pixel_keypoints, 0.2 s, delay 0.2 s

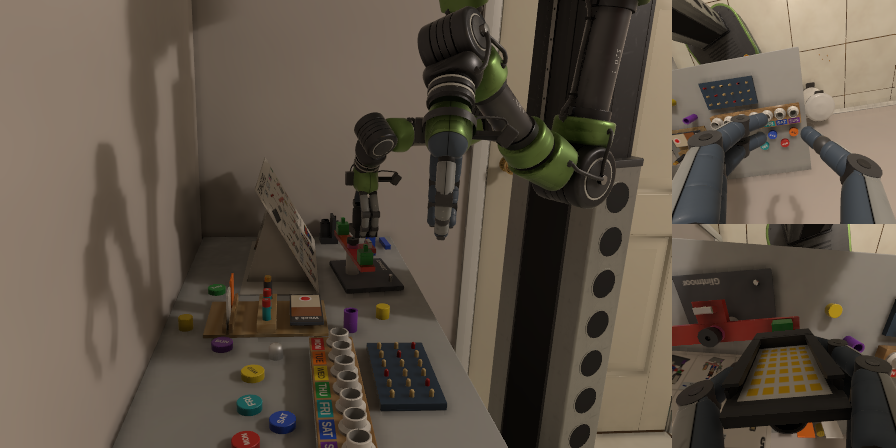R 65 6 1405, -2 96 27, 23 26 -94, 52, tips 0 -34 145, 12 35 146, -12 35 146. L 138 -4 779, -2 96 28, -17 28 -94, 36, tips 0 27 146, 12 -26 147, -12 -26 147. Base. Camera 578, 2 -96 -28

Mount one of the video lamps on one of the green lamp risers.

R529437504524507499530516508t500525493i500476494m500476494 L611357500604502503604486497t500499500i500500500m500500500 B500500500
